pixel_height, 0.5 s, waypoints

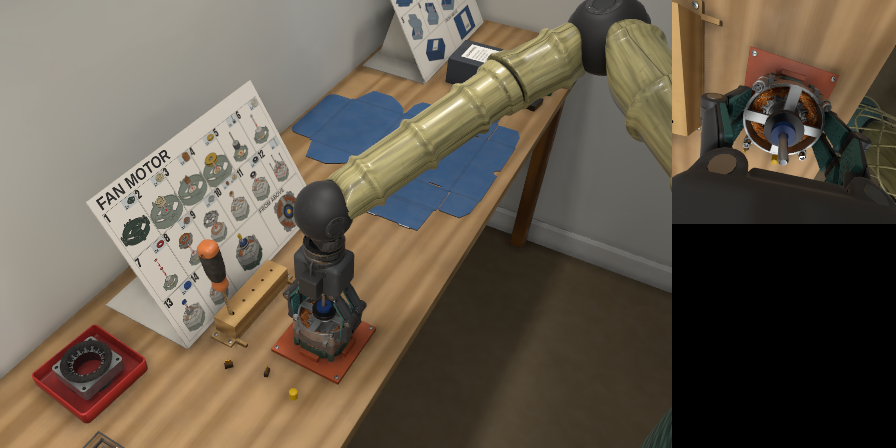R -15 855 707, 0 100 -1, 86 0 -51, 87. Camera 921, 0 68 74, 100 0 0

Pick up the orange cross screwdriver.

R324315066500500500514
